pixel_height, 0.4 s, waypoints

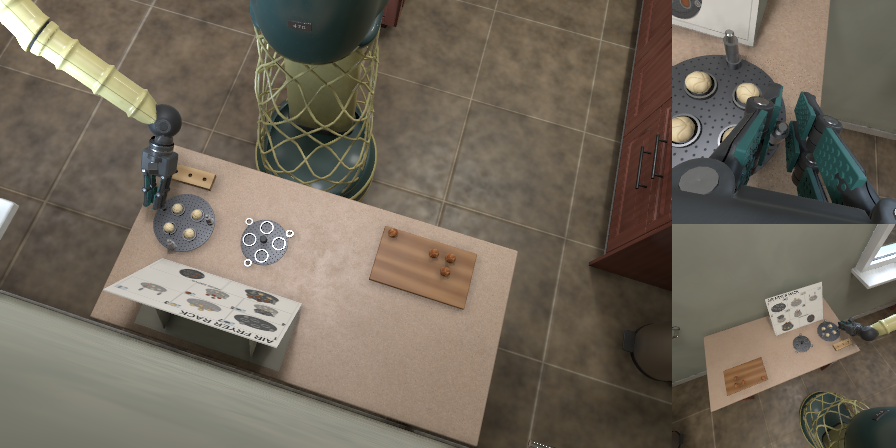R -459 1355 523, -24 70 -68, -94 1 34, 16. Camera 1442, 3 95 32, 100 -3 0

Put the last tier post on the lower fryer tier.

R156200070500500500493
